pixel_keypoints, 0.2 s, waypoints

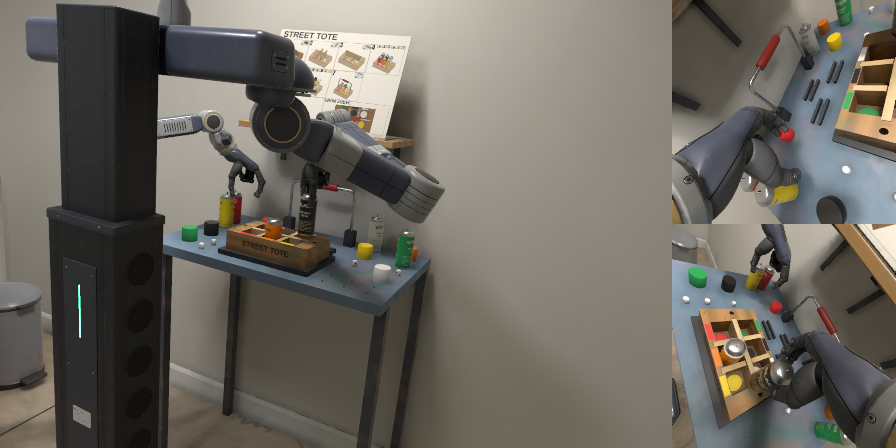R -71 -65 1339, -10 96 25, -25 -27 93, 37, tips 15 20 124, 24 72 125, 6 72 125, -10 41 58, -21 41 52. L -280 -96 1560, -10 96 24, -90 1 -43, 60, tips 15 -9 124, 24 -84 125, 7 -84 125, -10 -40 66, -22 -39 60. Base. Camera 460, 11 -96 -25

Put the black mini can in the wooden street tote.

R465391528462458533459453522t503526493i498487497m499487496r499501498l500501498 L411394500396452500421452500t500500500i500500500m500500500r500500500l500499500 B500500500
